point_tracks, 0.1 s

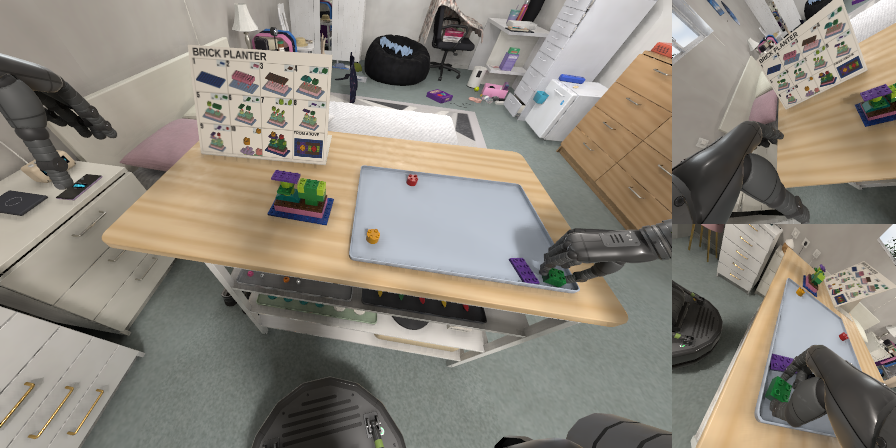R 474 108 482, -4 64 77, -93 -31 22, 17, tips 15 25 125, 15 69 126, 7 44 75, -10 41 66, -22 39 60. L -343 -98 307, -3 64 77, 20 76 -62, 96, tips 15 12 123, 21 -106 124, 4 -106 125, -13 -107 122, -28 -104 102. Base. Head -11 40. Camera 448, 3 -64 -77
0: (611.2, 241.2, 0.390)
1: (566.2, 276.7, 0.478)
2: (546.7, 270.6, 0.486)
3: (0.015, 0.025, 0.125)
4: (0.015, 0.069, 0.126)
5: (0.007, 0.044, 0.075)
6: (-0.010, 0.041, 0.066)
7: (-0.022, 0.039, 0.060)
10: (-19.6, 39.8, 0.215)
11: (60.2, 177.7, 0.271)
12: (103.0, 129.7, 0.343)
13: (0.015, 0.012, 0.123)
14: (0.021, -0.106, 0.124)
15: (0.004, -0.106, 0.125)
16: (-0.013, -0.107, 0.122)
17: (-0.028, -0.104, 0.102)
base: (0.000, 0.000, 0.000)
head: (-0.201, 0.701)

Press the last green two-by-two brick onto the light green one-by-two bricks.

0: (611.2, 241.2, 0.390)
1: (561.9, 275.4, 0.479)
2: (550.9, 271.9, 0.484)
3: (0.016, 0.039, 0.121)
4: (0.017, 0.055, 0.122)
5: (0.007, 0.044, 0.073)
6: (-0.010, 0.041, 0.065)
7: (-0.021, 0.039, 0.058)
10: (-20.0, 39.8, 0.215)
11: (60.1, 177.8, 0.271)
12: (102.9, 129.8, 0.343)
head: (-0.198, 0.701)
